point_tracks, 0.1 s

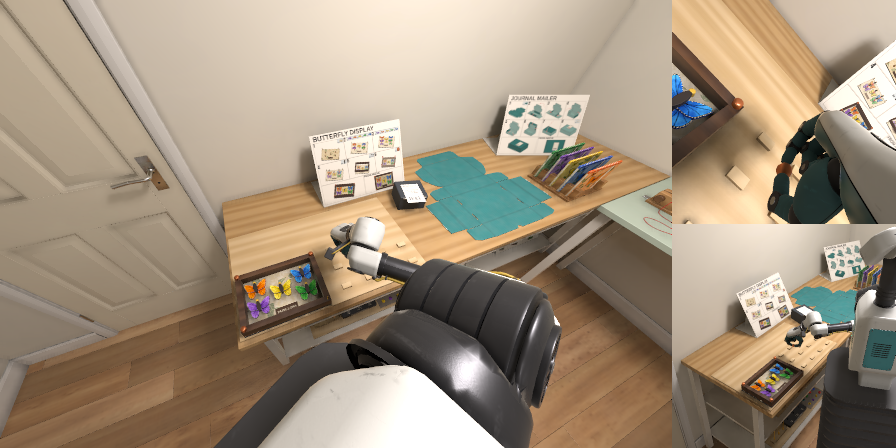R 20 88 775, 5 63 77, -54 -63 55, 4, tips 18 33 106, 18 59 108, 7 45 64, -10 41 58, -22 41 52. Base. Head -46 49. Camera 739, 0 -66 -75
0: (339.5, 227.0, 0.682)
1: (342.9, 251.9, 0.768)
2: (338.9, 246.9, 0.781)
3: (0.018, 0.033, 0.106)
4: (0.018, 0.059, 0.108)
5: (0.007, 0.045, 0.064)
6: (-0.010, 0.041, 0.058)
7: (-0.022, 0.041, 0.052)
base: (0.000, 0.000, 0.000)
head: (-0.800, 0.849)

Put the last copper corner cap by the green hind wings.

0: (333.5, 243.0, 0.655)
1: (336.9, 266.5, 0.742)
2: (332.8, 262.3, 0.753)
3: (0.018, 0.035, 0.105)
4: (0.019, 0.055, 0.106)
7: (-0.021, 0.041, 0.052)
